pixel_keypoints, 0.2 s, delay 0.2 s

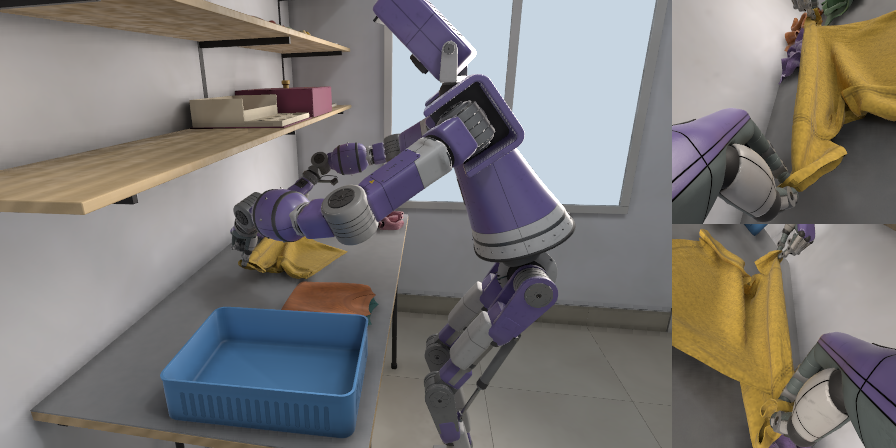R -163 -36 1611, -34 86 37, -51 16 -84, 0, tips 15 39 123, 16 55 124, 7 45 63, -10 43 56. L -256 103 1206, -20 91 36, 30 40 -86, 0, tips 15 -39 123, 16 -55 124, 7 -45 63, -10 -43 56. Base. Camera 569, -3 -95 -32

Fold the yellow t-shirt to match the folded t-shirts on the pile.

R465451506458494506455495506t501513495i502488495m500500500r500499500 L414509507409570506408564506t501487495i502514494m500501501r500501501 B500500500
